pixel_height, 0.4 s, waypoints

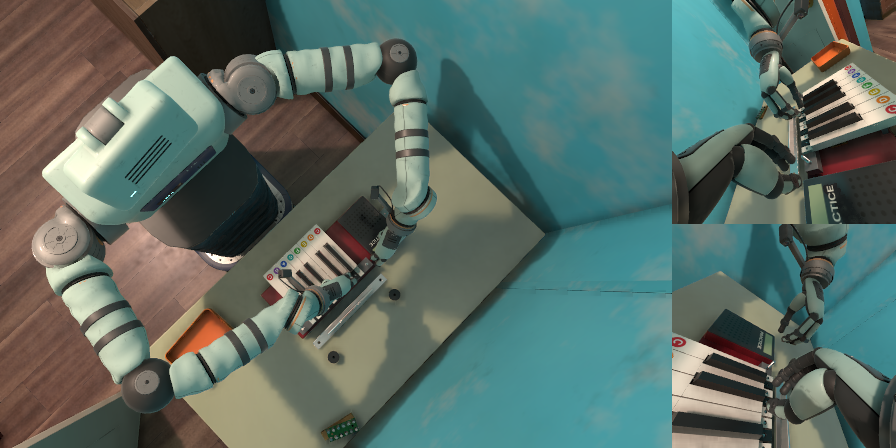R 23 1110 3, 5 99 10, 95 -8 31, 14, tips 12 26 104, 20 53 105, 5 53 105. L 118 1101 80, -9 100 -3, 31 5 95, 13, tips 13 -27 105, 20 -52 105, 6 -52 106. Base. Camera 1208, 1 99 13, 100 -1 0

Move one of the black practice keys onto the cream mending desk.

R340259089492453498499t500500500i500500500m500500500 L381227099500549491501t500500500i500500500m500499500 B500500500
